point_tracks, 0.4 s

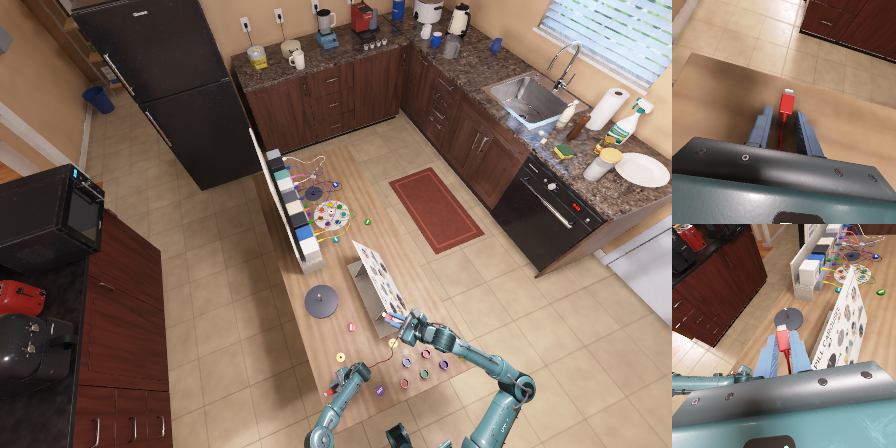R 198 343 1058, -66 -9 75, 56 -72 41, 17. L -8 746 1300, -55 65 52, -41 -76 51, 31. Base. Camera 1508, -8 -53 -84
0: (417.8, 328.9, 0.968)
1: (386.7, 321.4, 1.050)
2: (391.6, 312.7, 1.065)
10: (348.6, 379.3, 1.238)
11: (330.9, 383.3, 1.313)
12: (335.5, 395.2, 1.287)
base: (0.000, 0.000, 0.000)

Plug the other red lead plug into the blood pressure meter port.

0: (417.7, 328.6, 0.968)
1: (387.8, 319.2, 1.054)
2: (390.4, 314.5, 1.062)
10: (349.4, 378.9, 1.238)
11: (333.3, 386.4, 1.307)
12: (335.1, 391.1, 1.296)
